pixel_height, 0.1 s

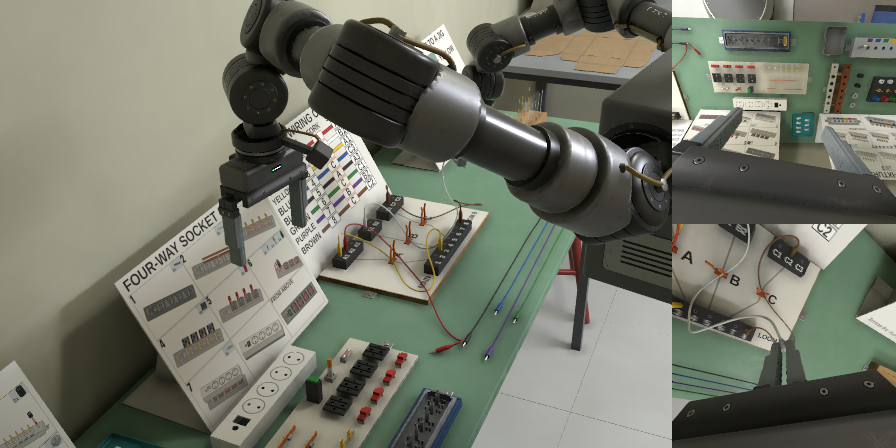R 242 829 1748, -16 96 25, -20 -28 94, 8. L -116 568 984, 0 100 0, -62 0 -78, 110. Base. Camera 998, -2 49 87, 100 5 0

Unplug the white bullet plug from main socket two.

R466155162504490483493 L268235429 B500500500
